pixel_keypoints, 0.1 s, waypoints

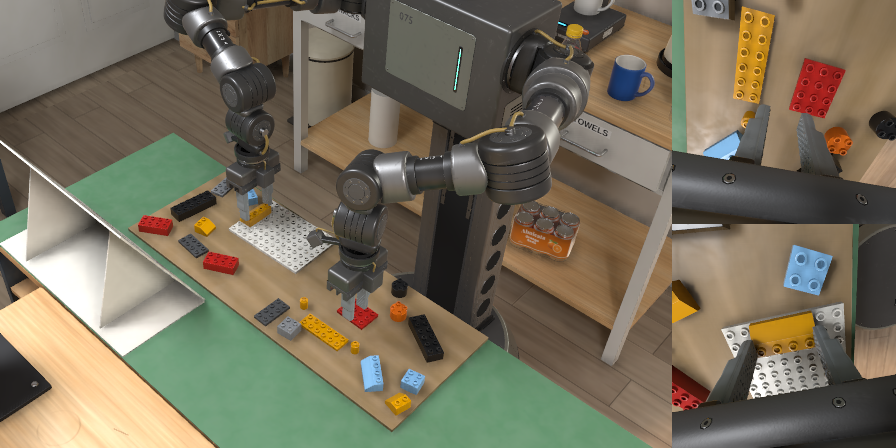R -168 -37 1734, -1 76 65, 65 -49 58, 56. L 35 150 1494, -3 75 66, 66 -48 58, 29. Base. Camera 1172, 3 -75 -66

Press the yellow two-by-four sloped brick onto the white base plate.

R416410506409490507431469504 L521552500527613500510634500 B500500500
